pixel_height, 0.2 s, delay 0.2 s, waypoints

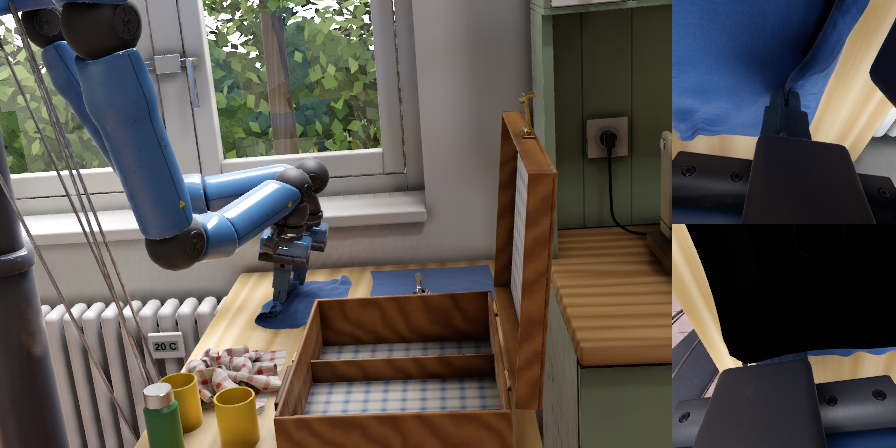R -171 613 1613, -22 98 2, 97 22 -10, 2. L -138 623 1728, -21 98 3, -97 -21 10, 2. Base. Camera 659, -3 28 96, 100 10 0

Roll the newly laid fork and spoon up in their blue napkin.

R283296041500500502503 L302280028500500503501 B500500500
